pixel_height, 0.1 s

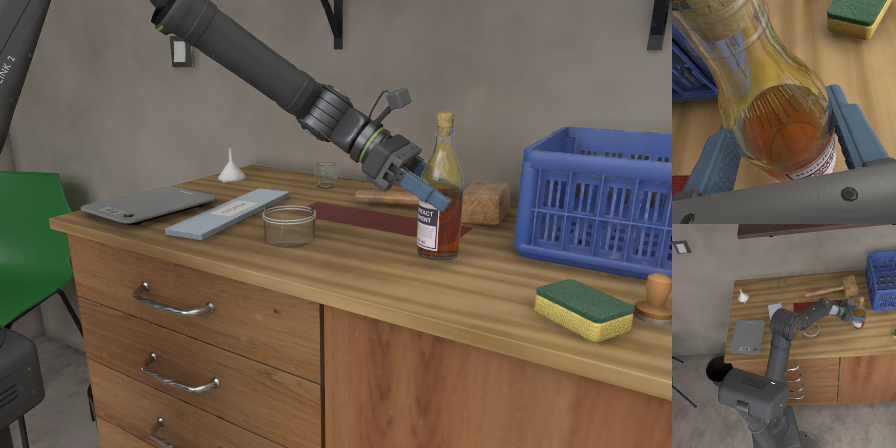R 161 213 800, 80 50 -34, -39 0 -92, 61. Camera 320, 0 30 95, 100 0 0

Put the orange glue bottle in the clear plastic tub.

R446172141500500500494
